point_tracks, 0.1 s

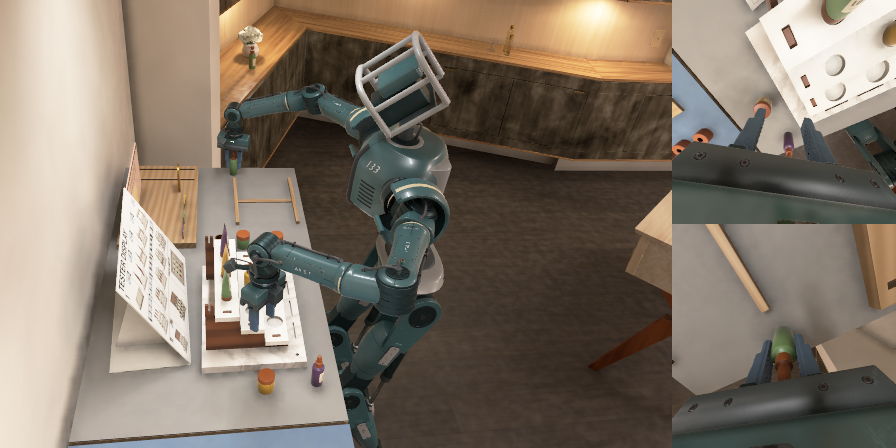R -377 -219 2271, -11 81 58, -99 -15 2, 29. L -174 224 1457, -10 81 58, 53 -45 72, 50. Base. Camera 1188, 10 -81 -58
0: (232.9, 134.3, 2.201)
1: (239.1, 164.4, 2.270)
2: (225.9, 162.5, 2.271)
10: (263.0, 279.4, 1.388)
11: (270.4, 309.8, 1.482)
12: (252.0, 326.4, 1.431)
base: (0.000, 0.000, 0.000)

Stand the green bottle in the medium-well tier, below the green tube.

0: (232.9, 133.6, 2.200)
1: (235.5, 163.2, 2.269)
2: (229.7, 162.4, 2.270)
10: (263.0, 279.6, 1.388)
11: (270.4, 310.0, 1.482)
12: (252.0, 326.6, 1.431)
